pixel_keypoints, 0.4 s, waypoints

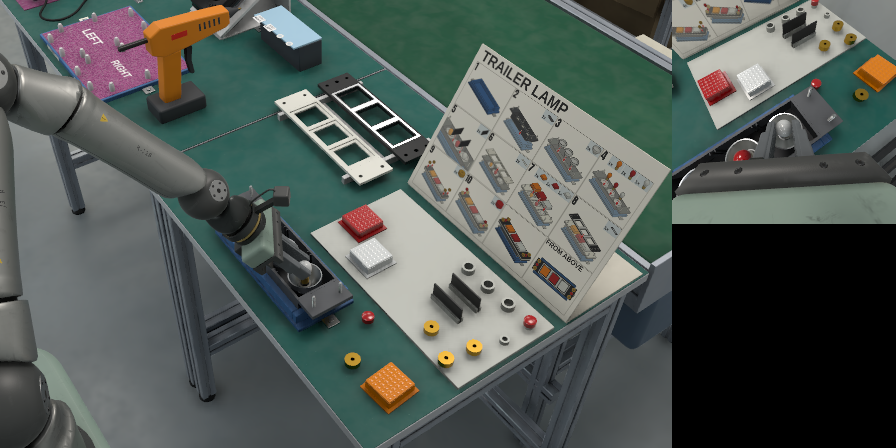R -57 68 1378, 63 50 59, 9 70 -70, 22. Base. Camera 1089, 1 -71 -70

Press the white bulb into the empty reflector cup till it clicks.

R415512506465559499465573511 B500500500
